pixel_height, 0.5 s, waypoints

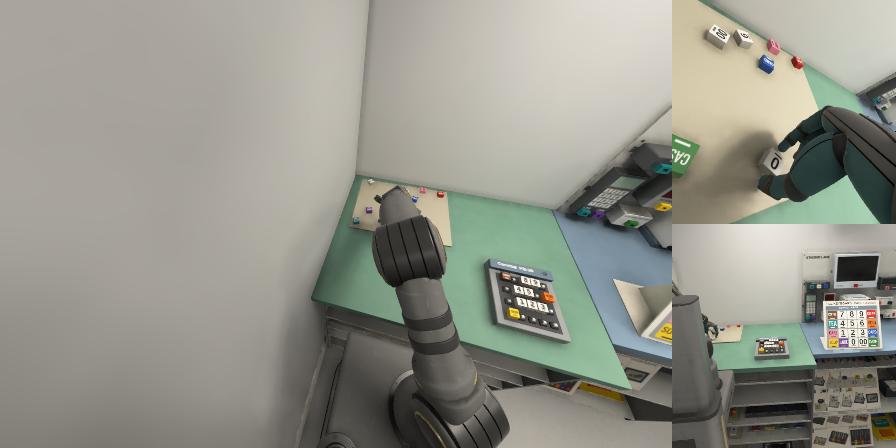R 248 612 503, 0 100 0, 86 0 50, 20, tips 12 16 104, 13 62 105, 5 37 62. Base. Camera 638, 0 77 64, 100 0 0

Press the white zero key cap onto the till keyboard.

R405225025500500500490t500509500i500492500m500500500 B500500500
